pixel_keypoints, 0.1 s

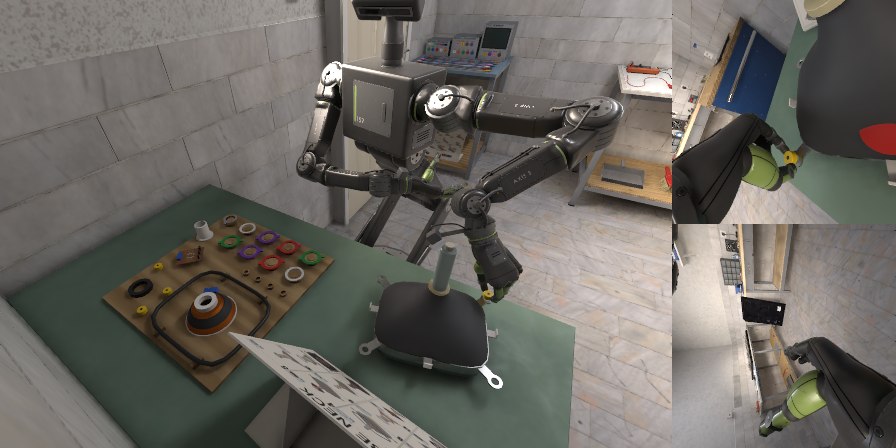R 348 -161 957, 75 -62 21, 65 76 -4, 96, tips 15 -12 123, 21 106 124, 4 106 125, -13 107 122, -28 104 102. L 356 160 728, 25 69 68, -32 -60 73, 7, tips 15 -31 124, 15 -61 125, 7 -45 62, -10 -43 56, -22 -42 51. Base. Camera 650, -3 -78 -62

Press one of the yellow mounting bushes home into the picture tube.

R585455500 L655558507648600503653609510t502488496i502513496m500500500r500500500l500500500 B500500500
